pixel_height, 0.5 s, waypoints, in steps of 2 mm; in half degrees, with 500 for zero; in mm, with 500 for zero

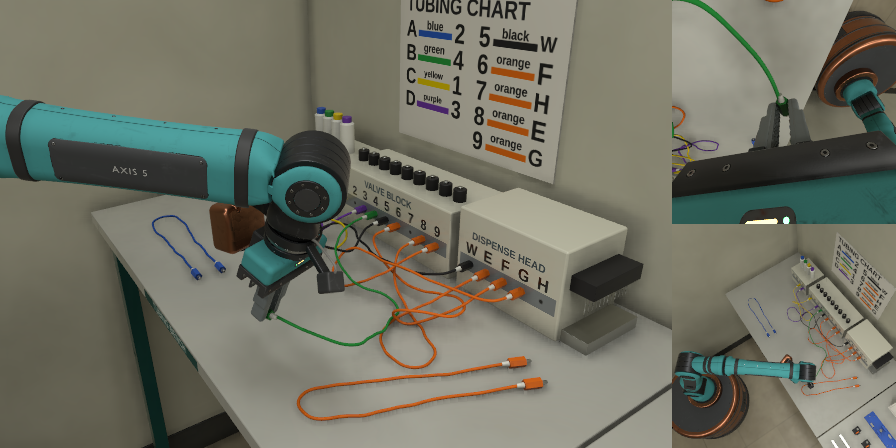R -109 433 684, -33 91 24, -59 -1 -81, 13. Camera 1384, -1 42 91, 100 3 0

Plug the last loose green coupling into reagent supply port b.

R255239487507574505487
